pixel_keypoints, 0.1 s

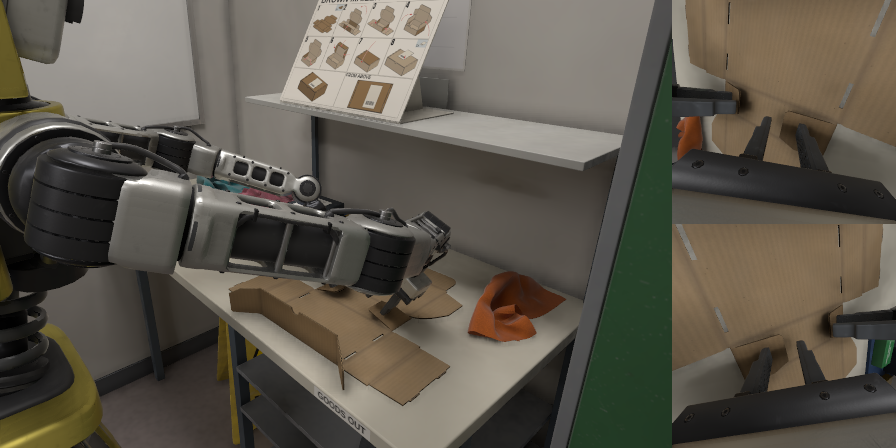R 87 154 960, -35 66 66, -61 -70 38, 35. L 7 122 1035, 35 94 0, -60 22 77, 35. Base. Camera 550, 0 -92 -39

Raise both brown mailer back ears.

R568557501551628499533597500 L483505500494584504511579499 B500500500
